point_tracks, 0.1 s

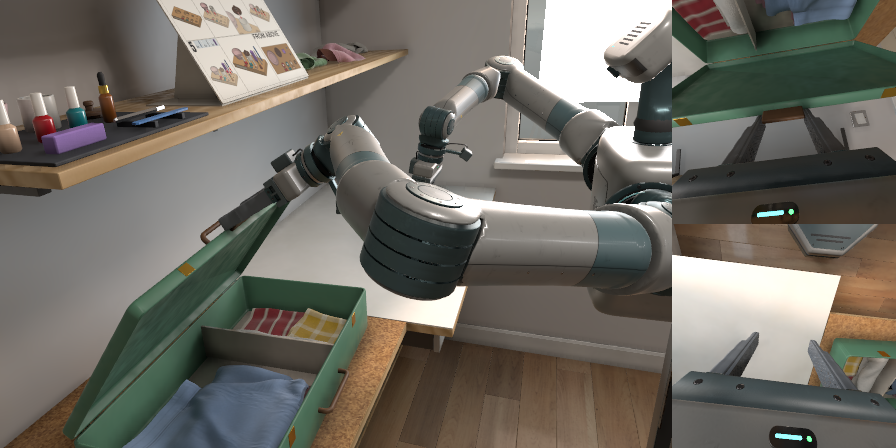R 218 -14 1365, -10 89 44, -40 37 -84, 90. L -177 -19 941, -78 42 46, -31 38 -87, 70. Base. Camera 738, -7 -92 -38
0: (425.7, 175.3, 1.313)
1: (423.0, 210.5, 1.412)
2: (412.1, 225.7, 1.319)
10: (286.2, 182.2, 0.885)
11: (225.2, 221.8, 0.902)
12: (248.8, 203.9, 0.980)
base: (0.000, 0.000, 0.000)

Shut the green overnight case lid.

0: (426.0, 175.2, 1.312)
1: (423.3, 210.4, 1.411)
2: (412.4, 225.5, 1.319)
10: (289.7, 182.2, 0.883)
11: (231.0, 223.5, 0.903)
12: (252.7, 206.5, 0.976)
